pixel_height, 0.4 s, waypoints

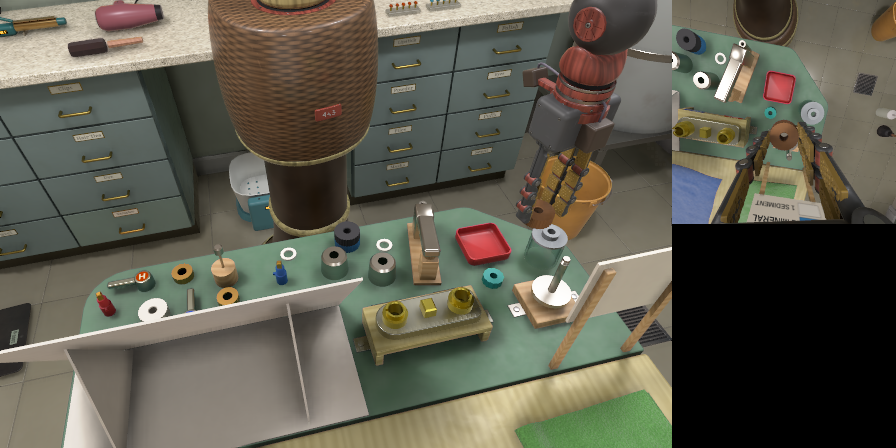R 287 506 519, 0 100 -1, 90 0 43, 44. Base. Camera 682, -2 72 69, 100 3 0

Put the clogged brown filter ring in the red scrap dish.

R499193139500523500496 B500500500
